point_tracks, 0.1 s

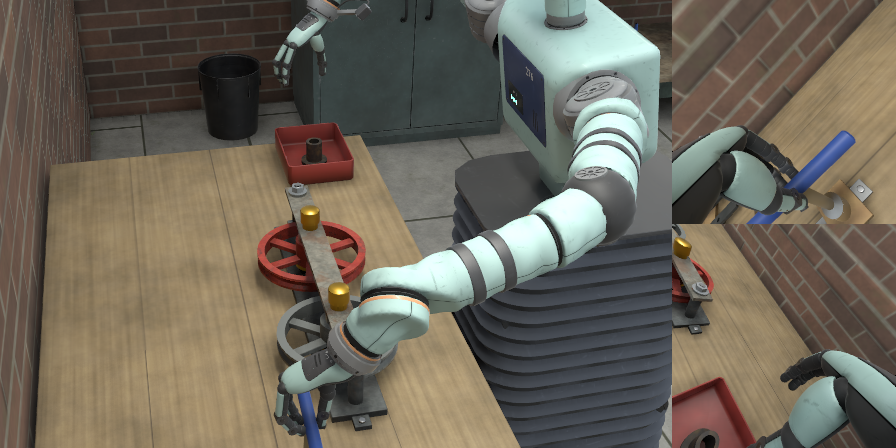R -62 -285 1901, 1 86 51, -86 27 -44, 70, tips 13 -2 105, 18 80 106, 4 81 105. L -36 234 1190, -1 82 57, 98 -9 15, 11, tips 11 -23 107, 18 -47 105, 2 -46 104. Base. Camera 970, 0 -85 -53
0: (300.3, 12.8, 1.841)
1: (322.6, 68.9, 1.921)
2: (281.5, 78.6, 1.882)
3: (0.013, -0.002, 0.105)
4: (0.018, 0.080, 0.106)
5: (0.004, 0.081, 0.105)
10: (304.7, 343.4, 1.122)
11: (318.1, 417.9, 1.192)
12: (292.2, 421.0, 1.188)
13: (0.011, -0.023, 0.107)
14: (0.018, -0.047, 0.105)
15: (0.002, -0.046, 0.104)
base: (0.000, 0.000, 0.000)

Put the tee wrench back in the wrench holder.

0: (299.7, 8.7, 1.837)
1: (322.2, 65.1, 1.917)
2: (280.8, 74.8, 1.878)
4: (0.018, 0.081, 0.106)
10: (304.6, 342.3, 1.122)
11: (313.5, 417.6, 1.191)
12: (296.9, 419.6, 1.188)
13: (0.011, -0.035, 0.104)
14: (0.018, -0.042, 0.104)
15: (0.003, -0.041, 0.102)
